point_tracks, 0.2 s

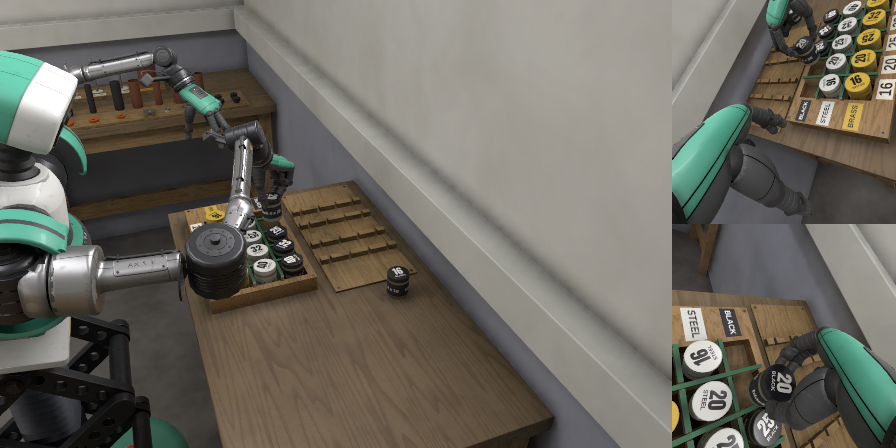R -151 -63 1327, 1 85 53, 42 -49 77, 39, tips 15 19 124, 24 73 126, 6 73 125, -10 42 56, -22 42 51. L -337 -218 1473, -1 85 53, -91 -22 35, 93, tips 15 7 124, 24 -101 126, 7 -101 125, -10 -40 66, -21 -39 60. Base. Camera 1642, -1 -84 -54
0: (266.5, 148.6, 1.263)
1: (263.5, 201.7, 1.304)
2: (276.4, 190.2, 1.350)
3: (0.015, 0.019, 0.124)
4: (0.024, 0.073, 0.126)
5: (0.006, 0.073, 0.125)
6: (-0.010, 0.042, 0.056)
7: (-0.022, 0.042, 0.051)
10: (199.2, 93.5, 1.410)
11: (186.7, 134.8, 1.493)
12: (223.2, 142.3, 1.454)
13: (0.015, 0.007, 0.124)
14: (0.024, -0.101, 0.126)
15: (0.007, -0.101, 0.125)
16: (-0.010, -0.040, 0.066)
17: (-0.021, -0.039, 0.060)
base: (0.000, 0.000, 0.000)

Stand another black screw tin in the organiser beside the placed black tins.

0: (264.0, 147.8, 1.269)
1: (262.8, 199.2, 1.316)
2: (272.5, 190.6, 1.350)
3: (0.017, 0.040, 0.119)
4: (0.023, 0.062, 0.124)
5: (0.006, 0.062, 0.122)
6: (-0.010, 0.042, 0.057)
7: (-0.021, 0.041, 0.051)
10: (199.0, 93.4, 1.409)
11: (186.6, 134.7, 1.492)
12: (223.1, 142.3, 1.453)
15: (0.006, -0.101, 0.125)
